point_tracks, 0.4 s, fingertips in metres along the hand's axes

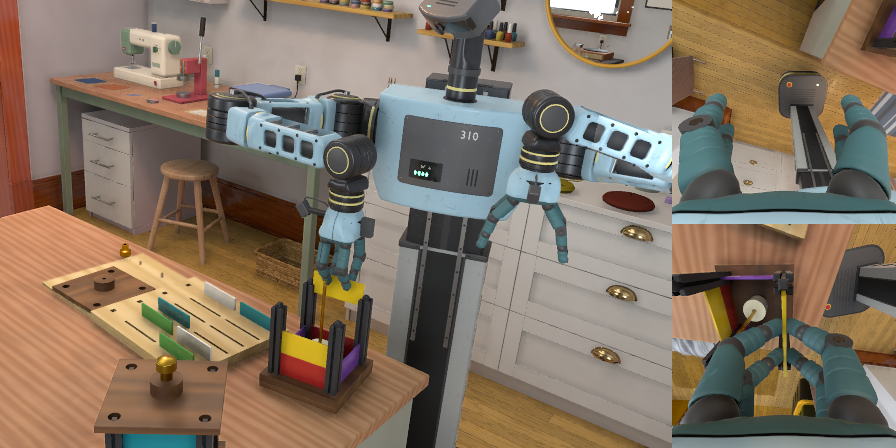R 5 95 1233, -8 93 36, 45 -29 85, 0, tips 19 -6 130, 19 7 131, -19 8 130, -19 -6 130. L 311 33 1182, -8 93 36, -96 -18 24, 112, tips 19 66 131, 19 -66 131, -19 -66 131, -19 66 131. Base. Camera 712, 8 -93 -36
0: (344.0, 213.5, 1.189)
1: (335.5, 280.0, 1.224)
2: (340.6, 275.9, 1.241)
3 thumb: (0.019, -0.006, 0.130)
4 index: (0.019, 0.007, 0.131)
5 middle: (-0.019, 0.008, 0.130)
6 ring: (-0.019, -0.006, 0.130)
10: (534.9, 174.3, 1.139)
11: (482.0, 235.8, 1.198)
12: (562.4, 250.2, 1.167)
13 thumb: (0.019, 0.066, 0.131)
14 index: (0.019, -0.066, 0.131)
15 middle: (-0.019, -0.066, 0.131)
16 ring: (-0.019, 0.066, 0.131)
base: (0.000, 0.000, 0.000)

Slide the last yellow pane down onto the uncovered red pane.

0: (340.4, 247.8, 1.212)
1: (332.3, 312.2, 1.247)
2: (337.4, 307.7, 1.264)
3 thumb: (0.019, 0.011, 0.121)
4 index: (0.019, -0.022, 0.111)
5 middle: (-0.019, -0.020, 0.112)
6 ring: (-0.019, 0.023, 0.111)
10: (534.9, 174.4, 1.139)
11: (482.0, 235.9, 1.198)
12: (562.5, 250.3, 1.167)
